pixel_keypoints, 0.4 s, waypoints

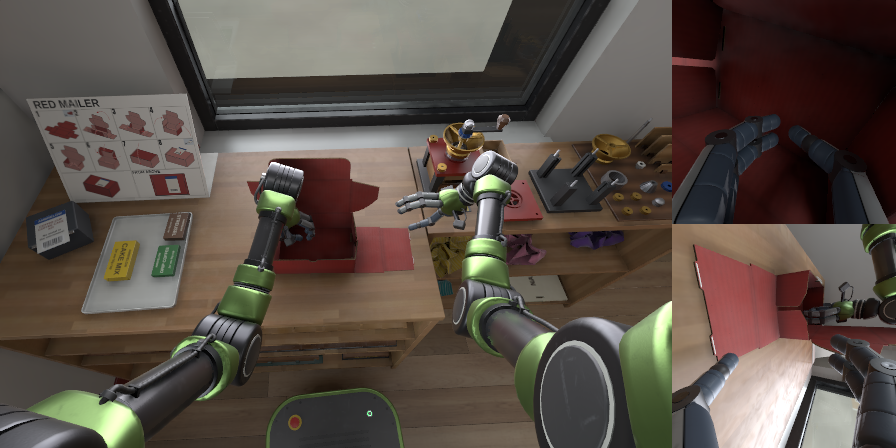R 194 -19 880, -90 32 29, -42 -44 -79, 100, tips 0 -60 145, 12 58 146, -12 57 147. L -91 31 906, 38 41 83, -89 41 20, 10, tips 0 14 145, 12 -13 147, -12 -13 147. Base. Camera 819, 0 -54 -84

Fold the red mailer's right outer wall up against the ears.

R616470510577506506566478515t500501499i500500500m500500500 L445499531463527527471521527t500500500i500500500m500500500 B500500500
